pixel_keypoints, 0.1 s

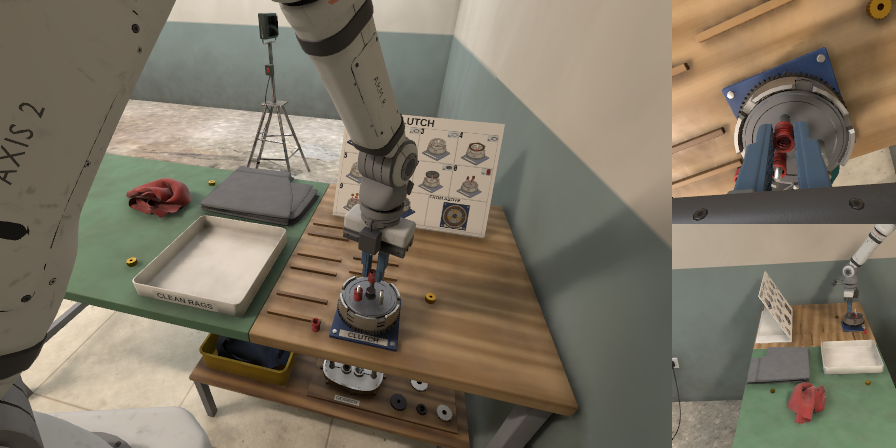R 69 89 593, -3 82 57, 86 31 -40, 15. Base. Camera 1333, 3 -82 -57

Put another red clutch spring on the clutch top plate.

R542501514531575507540581518
